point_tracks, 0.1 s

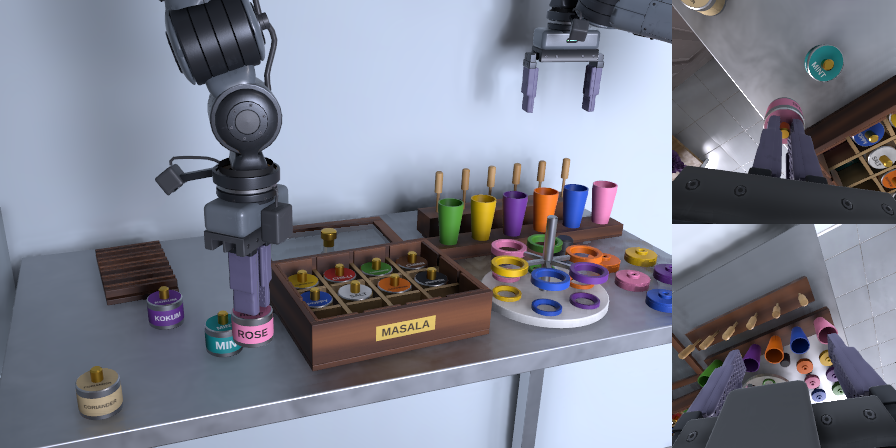R 375 -203 1210, 0 93 37, 100 -3 8, 94. L -94 82 797, -1 93 37, 43 -33 84, 12. Base. Camera 479, 0 -93 -37
0: (566.1, 29.5, 1.165)
1: (524.4, 103.2, 1.206)
2: (590.1, 102.2, 1.214)
10: (246.4, 195.2, 0.753)
11: (258.1, 291.4, 0.810)
12: (242.9, 303.2, 0.784)
base: (0.000, 0.000, 0.000)

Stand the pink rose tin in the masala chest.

10: (274.9, 165.2, 0.760)
11: (281.8, 263.9, 0.814)
12: (274.3, 271.1, 0.797)
